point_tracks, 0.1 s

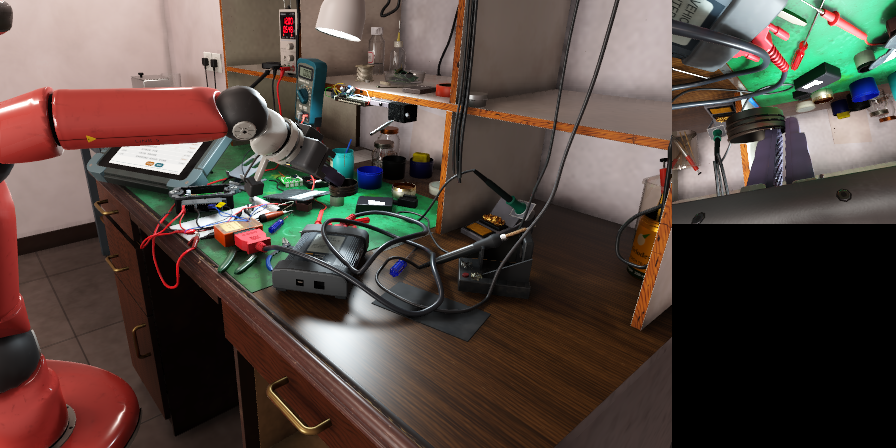R -3 -81 855, 59 34 73, -67 -29 68, 5. Camera 1147, 0 -92 -39
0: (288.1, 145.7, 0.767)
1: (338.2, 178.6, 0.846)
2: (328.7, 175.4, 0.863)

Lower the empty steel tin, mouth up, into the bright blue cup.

0: (285.4, 139.5, 0.809)
1: (329.4, 169.5, 0.896)
2: (321.6, 167.3, 0.909)
